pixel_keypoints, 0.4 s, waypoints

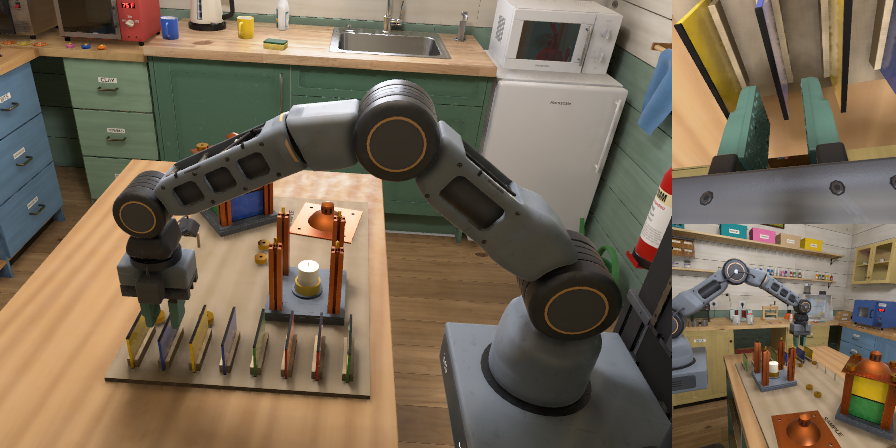R -255 134 822, -4 85 52, 100 6 -1, 26. Base. Camera 649, 5 -85 -52

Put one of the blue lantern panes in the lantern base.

R324554523318649520348652520 B500500500
